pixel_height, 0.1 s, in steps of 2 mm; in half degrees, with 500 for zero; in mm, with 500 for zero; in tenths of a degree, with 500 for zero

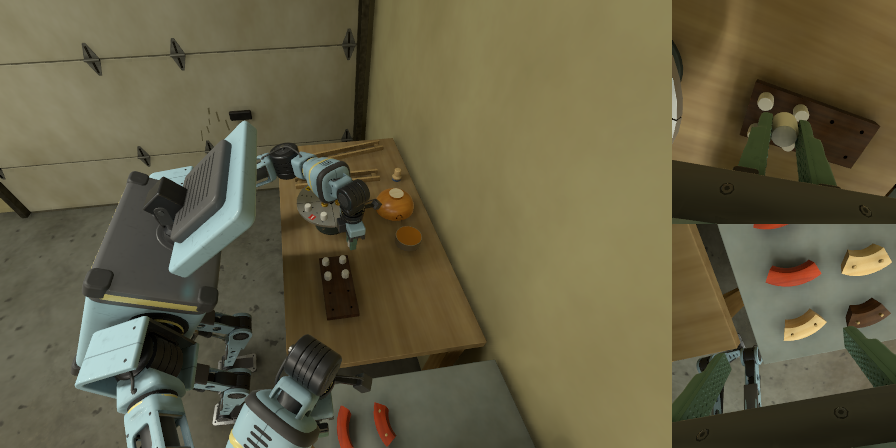R -36 744 184, 1 100 0, 15 0 -99, 110. L 47 822 661, 1 100 0, 27 0 -96, 23. Base. Camera 1769, 0 74 67, 100 0 0

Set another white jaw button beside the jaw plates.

R319398513 L352227485500500500478 B500500500
